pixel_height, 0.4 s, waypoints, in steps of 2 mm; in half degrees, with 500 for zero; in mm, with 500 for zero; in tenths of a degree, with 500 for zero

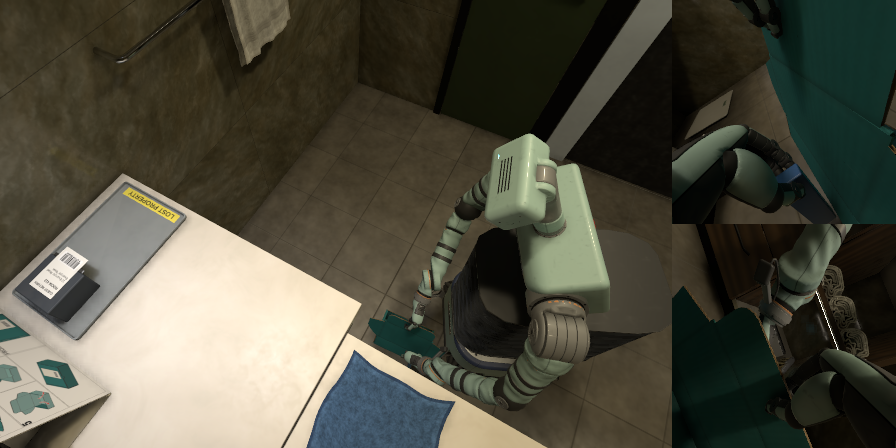R 238 1465 388, -38 91 -14, -18 -23 -96, 0, tips 15 35 104, 17 45 106, 4 43 103. L 259 1581 293, 15 97 18, 93 -7 -37, 10, tips 14 -27 104, 19 -49 105, 3 -50 105. Base. Camera 1757, -2 87 49, 100 2 0

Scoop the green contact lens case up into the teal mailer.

R408314152522491497500t502524488i499480490m500493496 L411356089500500500490t503479492i497514494m500507497 B500500500
